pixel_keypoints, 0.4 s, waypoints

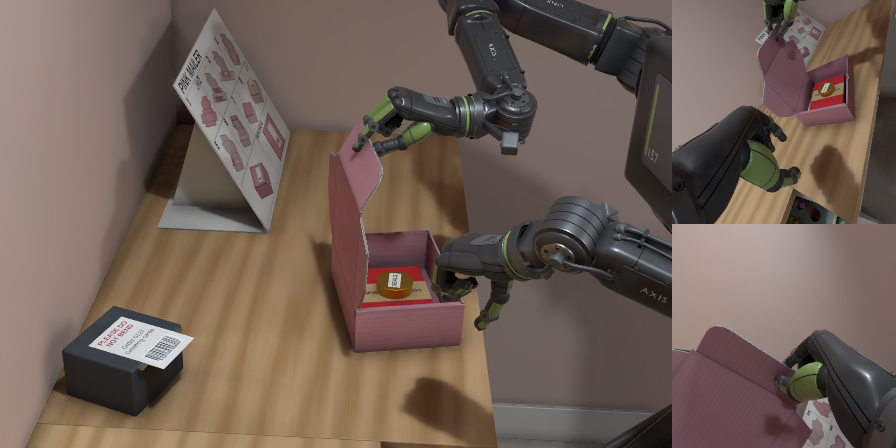R 40 -108 1481, -79 58 18, -59 -66 -46, 0, tips 15 42 123, 16 55 126, 6 46 63, -10 42 56, -22 42 51. L 158 100 1277, -17 78 61, 64 55 -53, 26, tips 15 -18 125, 15 -75 125, 6 -43 74, -10 -40 66, -21 -39 59. Base. Camera 872, 3 -88 -48

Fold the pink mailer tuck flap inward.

R612372525536426513532408513t502513495i503482493m500500500r500501500l501499501 L652508500641639499612601501t500500500i501500500m500500500r500500500l500500500 B500500500
